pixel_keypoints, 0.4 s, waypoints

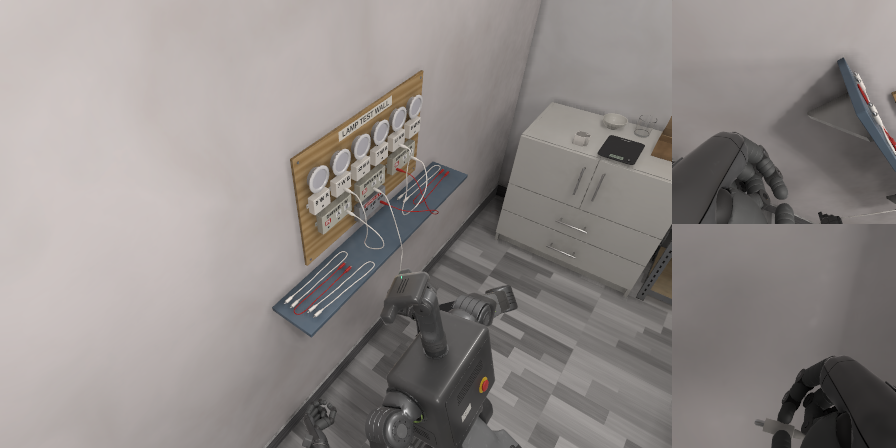R 275 346 2013, 10 -21 97, -100 -3 9, 0, tips 18 34 107, 20 55 109, 6 43 65, -10 40 59, -22 40 53. L -20 552 1404, 58 -53 62, 77 9 -64, 0, tips 17 -37 106, 19 -57 108, 6 -43 74, -10 -40 66, -22 -39 59. Base. Camera 2149, -5 -73 -68

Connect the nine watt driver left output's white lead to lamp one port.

R565628487566612488561612488t501510495i500489493m500501498r500501499l500501499 L469811500495765500490762500t500500500i499500499m500500500r500500500l500500500 B500500500
